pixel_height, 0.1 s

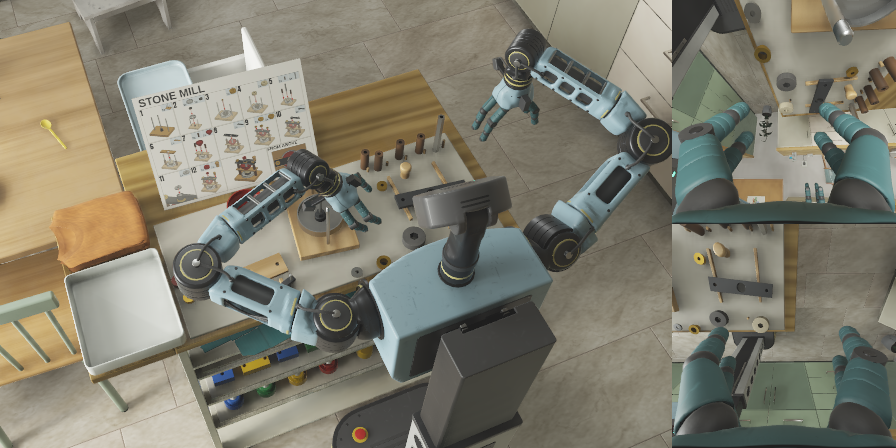R 393 1348 1169, 0 100 0, 93 0 38, 112, tips 19 -66 131, 19 66 131, -19 66 131, -19 -66 131. L 74 1440 996, 56 82 14, -21 -2 98, 71, tips 19 44 131, 19 -44 131, -19 -44 131, -19 44 131. Base. Camera 1649, 0 83 55, 100 -1 0

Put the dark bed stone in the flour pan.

R505121301m500500500r500500500 L389206173503481486501t500500500i500500500m500500500r500501499 B500500500
